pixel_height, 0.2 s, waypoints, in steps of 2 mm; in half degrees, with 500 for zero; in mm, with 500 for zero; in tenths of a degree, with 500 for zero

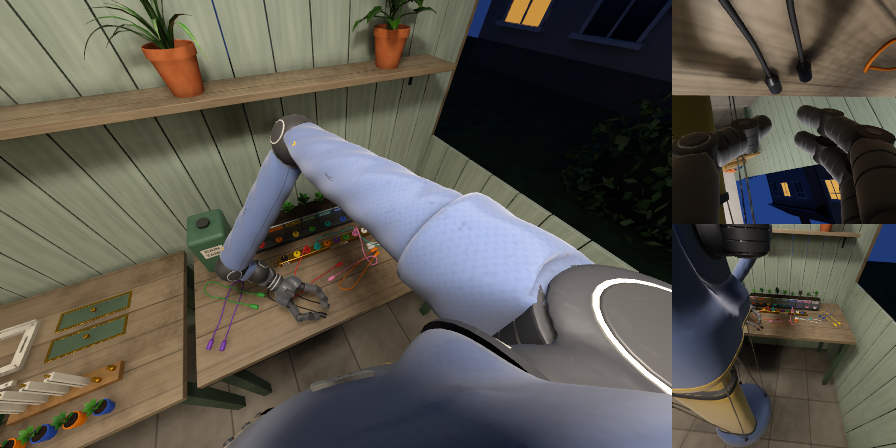R -63 827 311, 77 57 -26, 52 -34 78, 25, tips 0 -25 177, 15 23 178, -15 23 178. Base. Camera 1736, 0 75 66, 100 0 0

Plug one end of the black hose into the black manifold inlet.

R318310448500500500501t500500500i500500500m500500500 B500499500
